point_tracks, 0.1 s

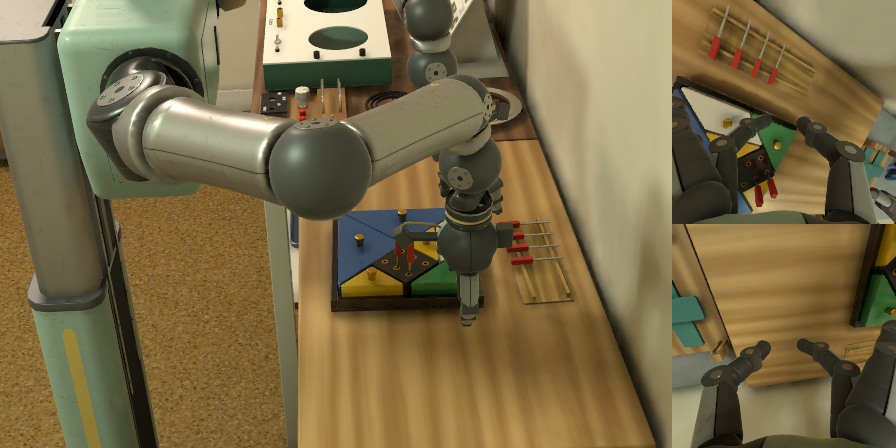R 175 107 1430, 5 78 62, 0 -63 78, 30, tips 0 -25 145, 23 102 130, 0 23 146, -23 103 129. L 238 -36 1663, 40 85 35, 35 20 -91, 28, tips 0 24 145, 23 -103 129, 0 -22 147, -23 -100 131. Camera 1036, -4 -83 -55
0: (466.6, 233.3, 1.355)
1: (465.8, 314.4, 1.411)
2: (462.1, 289.3, 1.450)
3: (0.000, -0.025, 0.145)
4: (0.023, 0.102, 0.130)
5: (0.000, 0.023, 0.146)
6: (-0.023, 0.103, 0.129)
10: (458.5, 133.3, 1.622)
11: (493.6, 202.9, 1.641)
12: (478.7, 197.2, 1.686)
13: (0.000, 0.024, 0.145)
14: (0.023, -0.103, 0.129)
15: (0.000, -0.022, 0.147)
16: (-0.023, -0.100, 0.131)

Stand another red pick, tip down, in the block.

0: (466.6, 233.6, 1.355)
1: (465.8, 314.9, 1.410)
2: (462.1, 289.6, 1.449)
4: (0.023, 0.102, 0.129)
5: (0.000, 0.024, 0.146)
10: (469.4, 154.4, 1.625)
11: (507.3, 218.4, 1.660)
12: (496.9, 205.3, 1.703)
13: (0.000, 0.025, 0.145)
14: (0.023, -0.102, 0.129)
16: (-0.023, -0.102, 0.129)
